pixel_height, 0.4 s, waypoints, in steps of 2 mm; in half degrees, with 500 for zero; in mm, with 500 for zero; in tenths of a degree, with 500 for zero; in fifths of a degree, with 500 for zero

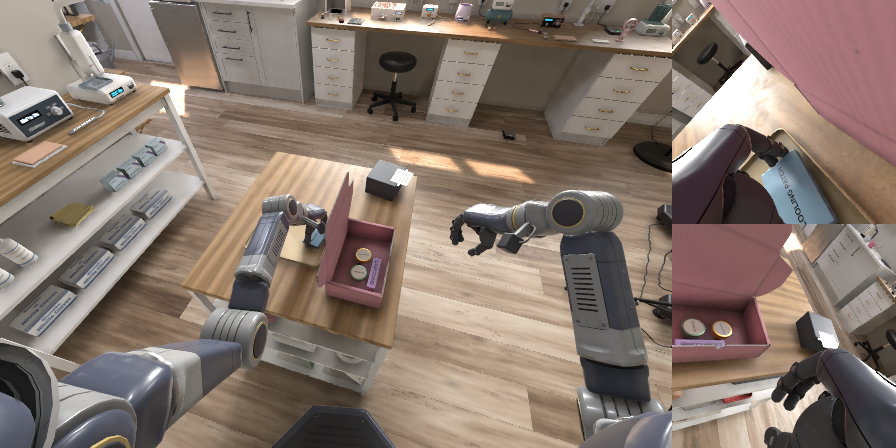R 294 506 362, 0 100 0, -52 0 86, 24, tips 15 27 124, 24 66 126, 6 67 125, -10 40 66, -21 39 60. L -63 688 539, 0 100 0, -52 0 -85, 82, tips 15 3 125, 24 -96 127, 6 -91 125, -9 -40 59, -21 -40 53. Base. Head 4 50. Camera 1510, 0 77 64, 100 0 0

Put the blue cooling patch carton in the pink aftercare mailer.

R465244502500500500501t500500500i500500500m500500500r500500499l500500500 L309237424500501500485t499490502i500500500m500510499r499499498l500499498 B500500500 E499500
